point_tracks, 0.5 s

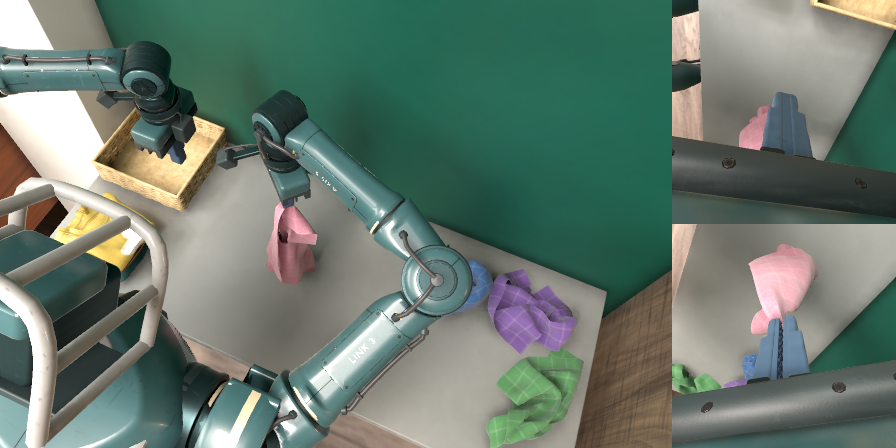R -84 -43 936, -4 48 87, -38 -82 43, 2. L -276 -120 961, -4 47 88, 40 -80 45, 0. Base. Camera 1911, 5 -48 -88
0: (282.4, 155.9, 0.831)
1: (287.8, 202.6, 0.931)
2: (283.4, 192.4, 0.940)
10: (160.8, 109.6, 0.856)
11: (180.0, 150.4, 0.966)
12: (174.0, 158.9, 0.957)
base: (0.000, 0.000, 0.000)

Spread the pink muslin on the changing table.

0: (282.4, 155.8, 0.830)
1: (287.7, 202.1, 0.931)
2: (283.6, 192.7, 0.940)
10: (160.8, 109.6, 0.855)
11: (180.0, 150.4, 0.966)
12: (174.0, 158.9, 0.957)
